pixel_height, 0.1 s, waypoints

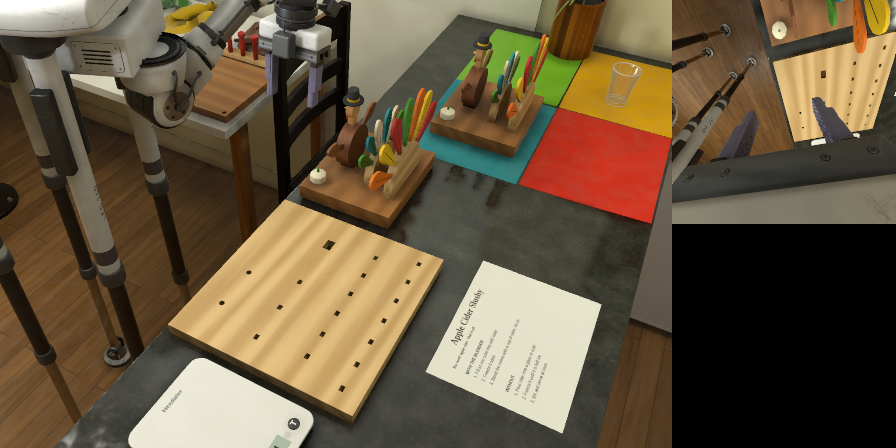R -66 572 943, -7 99 -12, 88 0 -48, 70. Base. Camera 844, 1 68 73, 100 -2 0

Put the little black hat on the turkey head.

done
